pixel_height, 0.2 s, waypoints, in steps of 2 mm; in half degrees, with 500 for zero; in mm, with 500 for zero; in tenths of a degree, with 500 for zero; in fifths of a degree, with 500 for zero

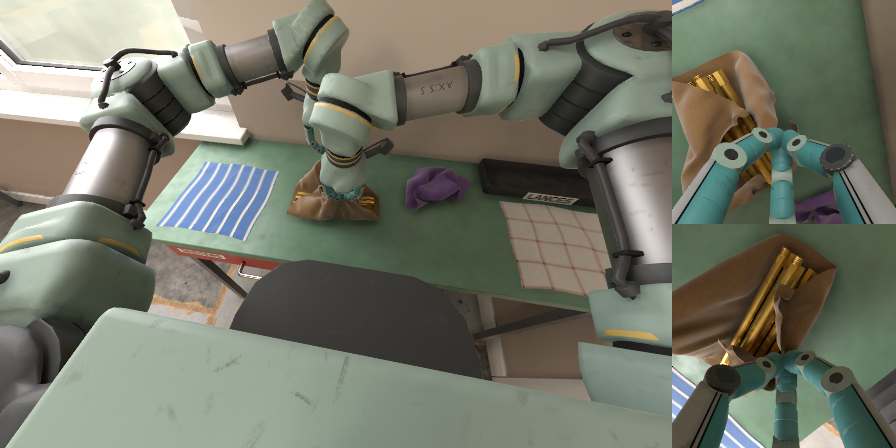R 16 389 344, 2 96 27, -5 27 -96, 0, tips 0 -7 147, 7 3 149, -2 4 148. L -26 362 476, 0 98 19, 1 -19 98, 0, tips 0 4 148, 6 -3 149, -4 -5 147. Base. Head 10 56. Camera 1248, 0 83 56, 100 0 0

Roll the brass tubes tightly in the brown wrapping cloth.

R342192430500500500552t500532476i460478459m537477460 L325145446500500500553t500467475i461522460m535523463 B500499500
